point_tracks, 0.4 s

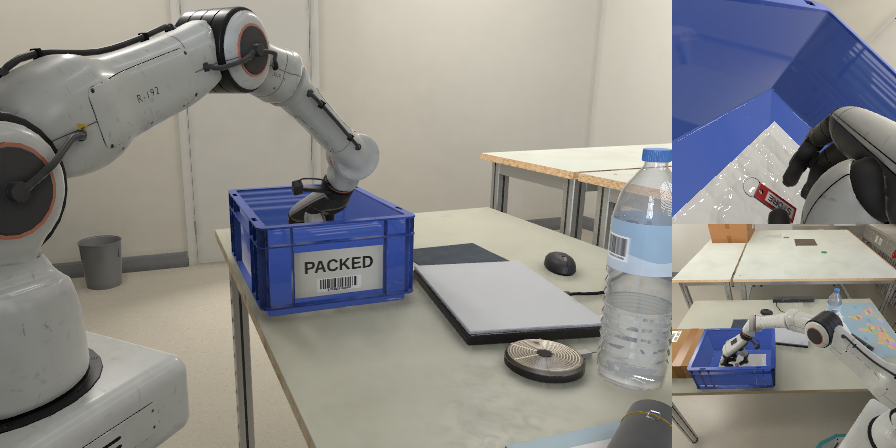R -56 93 1245, 1 97 24, -54 -20 82, 14, tips 24 41 155, 25 92 157, 9 62 105, -14 58 94, -30 56 84. Camera 405, -1 -97 -24
0: (307.9, 212.1, 1.216)
1: (313.1, 267.9, 1.231)
2: (305.2, 263.8, 1.259)
3: (0.024, 0.041, 0.155)
4: (0.025, 0.092, 0.157)
5: (0.009, 0.062, 0.105)
6: (-0.014, 0.058, 0.094)
7: (-0.030, 0.056, 0.084)

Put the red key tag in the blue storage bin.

0: (307.1, 180.5, 1.200)
1: (312.3, 237.5, 1.215)
2: (304.4, 234.0, 1.243)
5: (0.009, 0.061, 0.105)
6: (-0.014, 0.058, 0.093)
7: (-0.030, 0.055, 0.085)
